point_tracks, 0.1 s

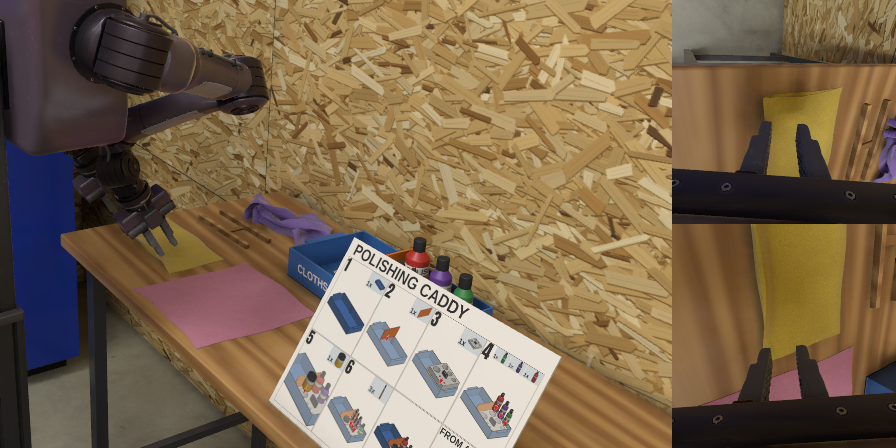R -352 43 1844, 32 71 62, 73 -60 31, 23. L -477 -32 1995, 32 72 62, 74 -60 31, 23. Base. Camera 846, 8 -92 -39
0: (137.9, 201.5, 1.770)
1: (156.0, 250.3, 1.838)
2: (172.7, 237.6, 1.851)
10: (95.2, 168.2, 1.921)
11: (129.2, 203.1, 2.002)
12: (113.3, 214.6, 1.989)
base: (0.000, 0.000, 0.000)

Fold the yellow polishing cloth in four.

0: (148.2, 187.1, 1.772)
1: (161.3, 238.9, 1.835)
2: (179.4, 226.9, 1.851)
10: (104.7, 155.1, 1.923)
11: (135.5, 193.2, 2.002)
12: (118.3, 204.0, 1.985)
